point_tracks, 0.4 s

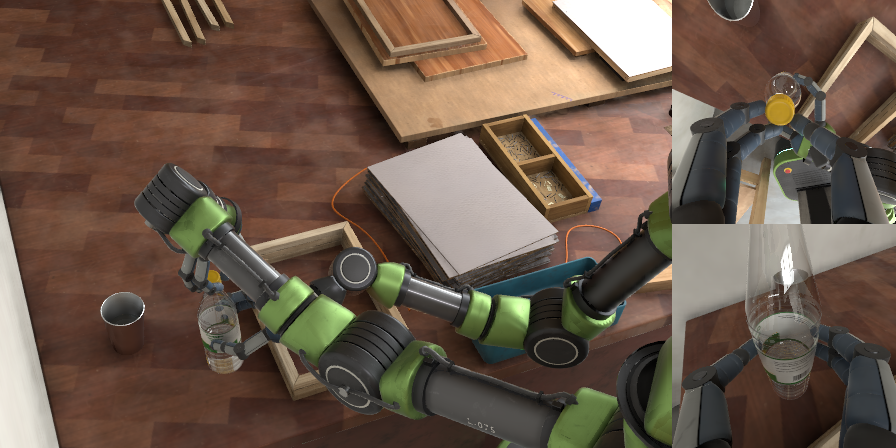R -188 171 1545, -93 19 30, 8 -72 69, 54, tips 0 -34 144, 12 37 147, -12 38 146. L -185 85 1458, -5 69 72, 70 -49 52, 16, tips 0 15 144, 12 -27 147, -12 -8 143. Camera 1344, 6 -69 -72
0: (288.1, 315.1, 1.508)
1: (217.5, 344.8, 1.519)
2: (224.8, 309.4, 1.570)
3: (0.000, -0.034, 0.144)
4: (0.012, 0.037, 0.147)
5: (-0.012, 0.038, 0.146)
10: (213.3, 224.8, 1.371)
11: (225.1, 271.8, 1.467)
12: (207.7, 283.8, 1.449)
13: (0.000, 0.015, 0.144)
14: (0.012, -0.027, 0.147)
15: (-0.012, -0.008, 0.143)

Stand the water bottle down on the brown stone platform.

0: (288.7, 315.8, 1.509)
1: (219.0, 342.2, 1.524)
2: (224.4, 313.7, 1.565)
3: (0.000, -0.004, 0.135)
4: (0.012, 0.011, 0.140)
5: (-0.012, 0.013, 0.141)
10: (213.0, 224.6, 1.372)
11: (220.8, 264.1, 1.478)
12: (210.6, 290.8, 1.440)
13: (0.000, 0.025, 0.145)
14: (0.012, -0.032, 0.147)
15: (-0.012, -0.026, 0.146)
